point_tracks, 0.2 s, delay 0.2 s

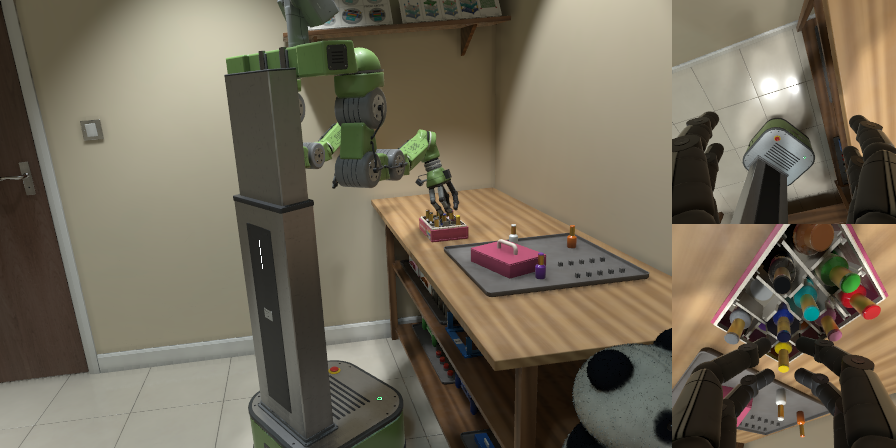R 399 -53 1827, 34 94 5, 64 -27 72, 24, tips 18 -20 147, 18 20 147, -18 19 146, -18 -18 146. L 68 -167 2154, 8 96 27, 97 -1 -24, 126, tips 18 74 147, 18 -74 147, -18 -74 147, -18 74 147. Base. Camera 581, -8 -96 -27
0: (436.0, 176.1, 1.821)
1: (444.2, 209.5, 1.811)
2: (450.1, 206.5, 1.842)
3: (0.018, -0.020, 0.147)
4: (0.018, 0.020, 0.147)
5: (-0.018, 0.019, 0.146)
6: (-0.018, -0.018, 0.146)
10: (349.1, 154.7, 2.121)
11: (368.3, 182.7, 2.136)
12: (334.3, 183.7, 2.172)
13: (0.018, 0.074, 0.147)
14: (0.018, -0.074, 0.147)
15: (-0.018, -0.074, 0.147)
16: (-0.018, 0.074, 0.147)
base: (0.000, 0.000, 0.000)

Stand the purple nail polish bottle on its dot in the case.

0: (452.1, 171.4, 1.746)
1: (461.7, 205.9, 1.734)
2: (467.3, 202.8, 1.766)
3: (0.018, -0.019, 0.146)
4: (0.018, 0.020, 0.146)
6: (-0.018, -0.019, 0.147)
10: (349.1, 154.7, 2.121)
11: (368.3, 182.7, 2.136)
12: (334.2, 183.7, 2.171)
